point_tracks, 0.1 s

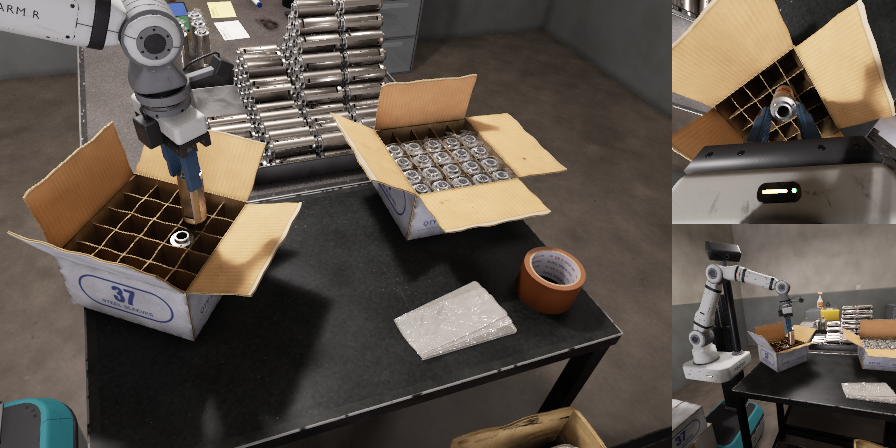R -222 -72 808, 0 70 72, 70 51 -50, 36. Camera 1498, 6 -74 -67
0: (165.8, 103.5, 0.722)
1: (172.8, 164.6, 0.822)
2: (194.5, 182.7, 0.794)

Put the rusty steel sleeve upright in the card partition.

0: (166.1, 106.8, 0.725)
1: (174.8, 168.7, 0.823)
2: (192.8, 183.8, 0.800)
